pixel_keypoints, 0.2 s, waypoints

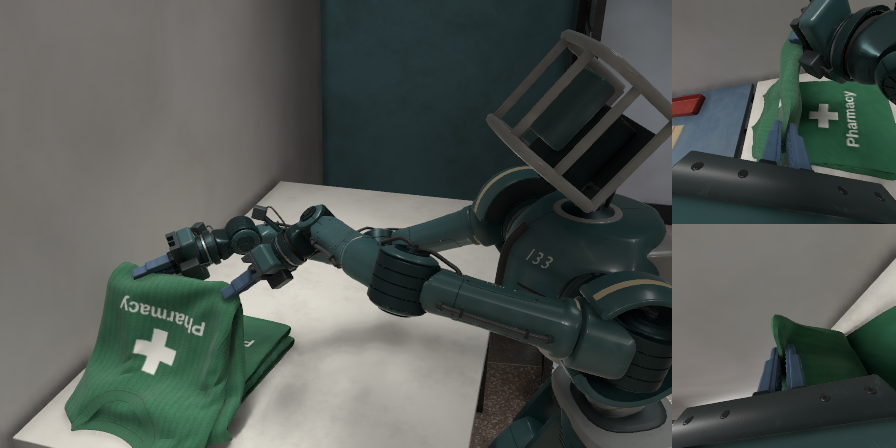R -374 99 1325, -92 37 -15, 16 67 72, 7. L -190 123 1256, -78 57 25, 35 6 94, 8. Base. Camera 1658, -1 -91 -41

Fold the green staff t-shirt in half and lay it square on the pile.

R367544508307573510311583506 L448548508401601506395602511 B500500500
